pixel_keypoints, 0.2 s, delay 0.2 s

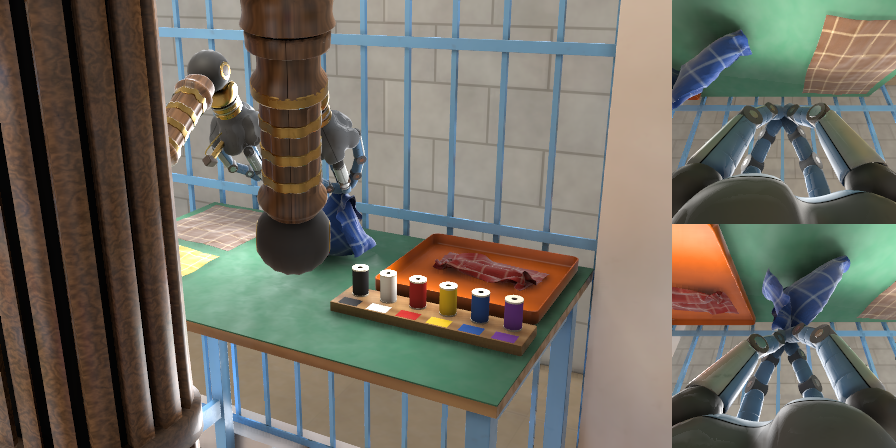R 17 -82 1592, 29 65 71, -31 -64 71, 0, tips 0 -5 180, 12 1 177, 1 9 180, -12 2 179. L -163 -115 1695, 29 64 71, -90 43 -1, 7, tips 0 10 179, 9 -3 180, 0 -16 178, -9 -3 178. Base. Camera 618, -2 -94 -33

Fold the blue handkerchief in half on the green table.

R490377500510445499505434501t500528481i469499476m499462470r537497472 L404362500420423500430418500t500499499i500500499m500500501r500499500 B500500500
